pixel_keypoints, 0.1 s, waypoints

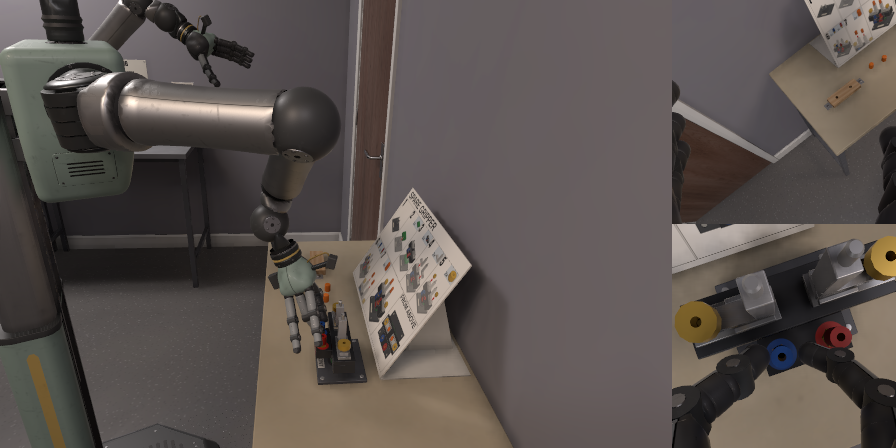R -33 202 926, 42 88 24, -17 33 -93, 19, tips 0 -19 145, 23 101 131, 0 18 147, -23 101 131. L -301 -445 1283, 78 62 6, -48 66 -58, 126, tips 0 76 145, 23 -74 147, 0 -74 147, -23 -74 147. Camera 657, 3 -91 -41

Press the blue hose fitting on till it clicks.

R458572500484638497482650506t500505500i500502498m500495500r500502498 L363230500
